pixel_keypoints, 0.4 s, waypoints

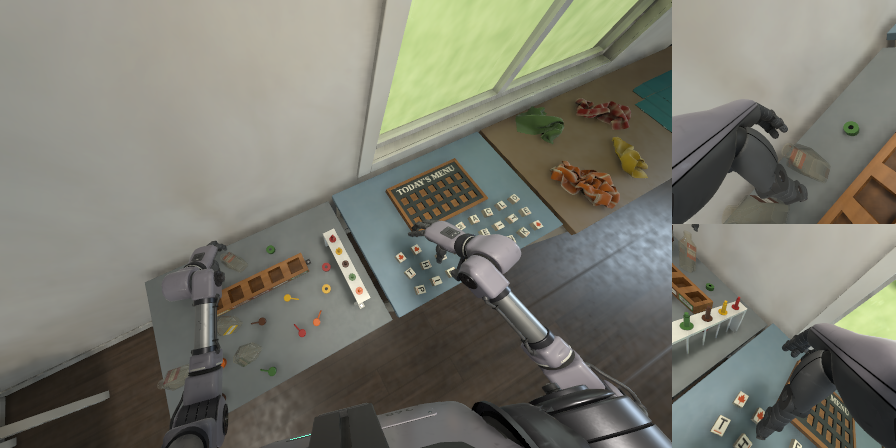R 285 69 721, 0 36 93, -60 -75 29, 96, tips 15 -12 123, 26 105 124, 5 106 125, -16 106 122, -40 102 103. L -414 135 826, 0 36 93, 19 92 -36, 80, tips 15 0 124, 25 -94 126, 5 -94 125, -11 -40 66, -27 -38 60. Base. Camera 1789, 0 -36 -93

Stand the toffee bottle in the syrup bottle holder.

R605513500t500500500i500500500r500500500 L357597428371624437384580439t500500500i500500500m500500500r500500500l500500501 B500500500
